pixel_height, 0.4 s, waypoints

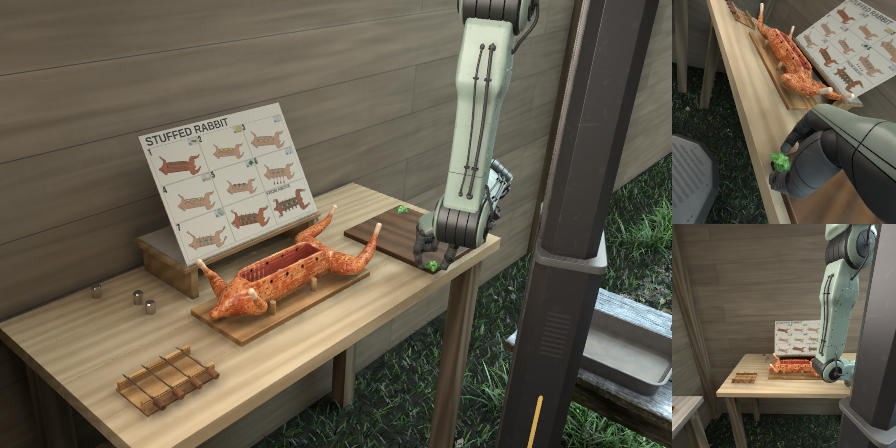R 277 810 1461, 0 100 0, -100 0 0, 21, tips 19 28 148, 20 83 150, 8 53 83, -13 50 74. Base. Camera 839, 2 44 90, 100 -4 0

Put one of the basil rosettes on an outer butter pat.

R428250065500496501485t501503500i500496499m500500500r500500500 B500500500
